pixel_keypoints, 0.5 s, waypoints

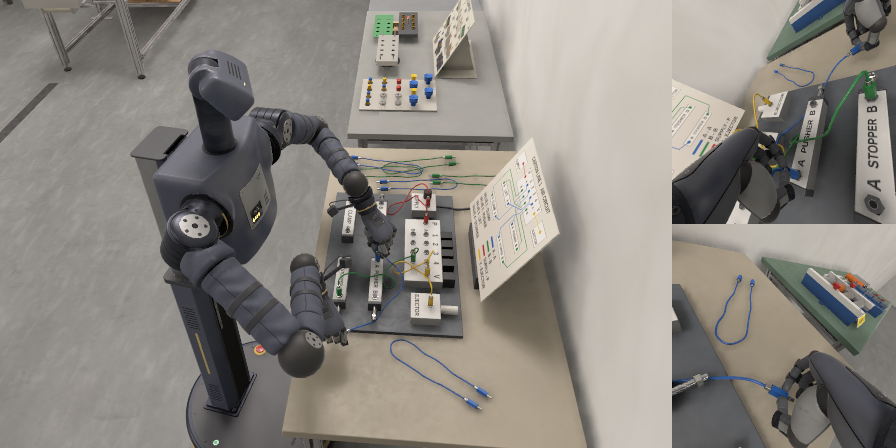R 9 296 1496, 17 64 75, 39 66 -64, 2, tips 18 34 106, 18 57 108, 6 45 63, -10 43 56, -22 42 51. L 124 87 1674, 8 72 69, -62 -51 60, 0, tips 18 -38 106, 19 -56 109, 7 -45 63, -10 -43 56, -22 -42 51. Base. Camera 1250, -4 -75 -66

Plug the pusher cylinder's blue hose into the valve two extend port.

R503637486512668486514674489t501508496i502491495m500500500r500500500l501499500 L540498499t500497497i501503496m500500503r500501502l501501502 B500500500
